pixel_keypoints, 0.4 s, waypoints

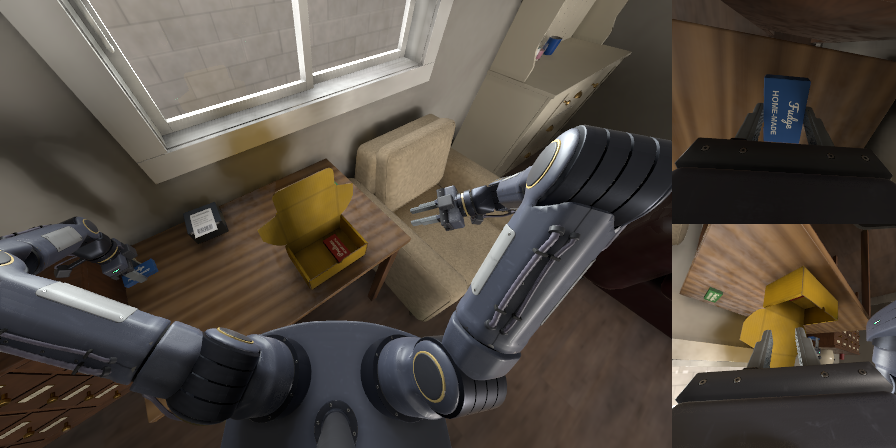R 237 -22 669, -77 22 60, -8 90 -44, 30. L -633 154 720, 0 58 82, -64 -63 44, 51. Base. Head 0 54. Camera 1505, 0 -58 -81

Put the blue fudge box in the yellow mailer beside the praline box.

R622471500 L278532409306552419314572426 B500500500
